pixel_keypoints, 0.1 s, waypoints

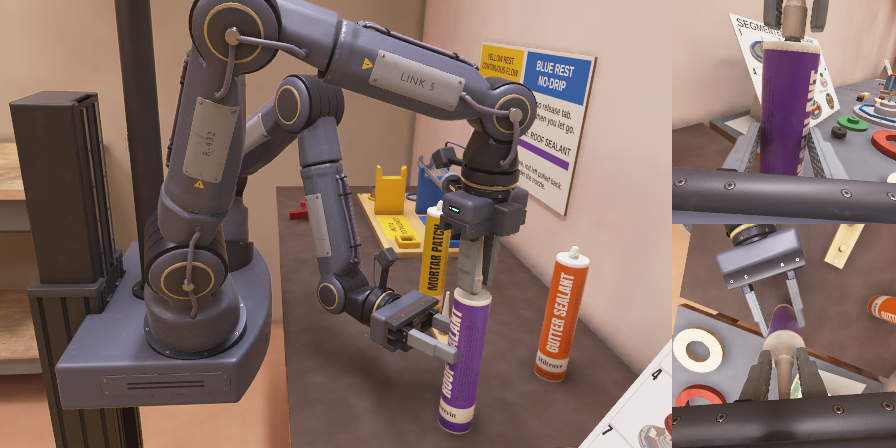R 185 72 725, -3 93 36, 82 -18 54, 26. L 174 171 770, 73 27 -63, -69 24 -69, 48. Base. Camera 559, 4 -93 -36

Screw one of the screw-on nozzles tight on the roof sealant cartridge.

R649450499636590488637568511 L556632500610692504633667497 B500499500
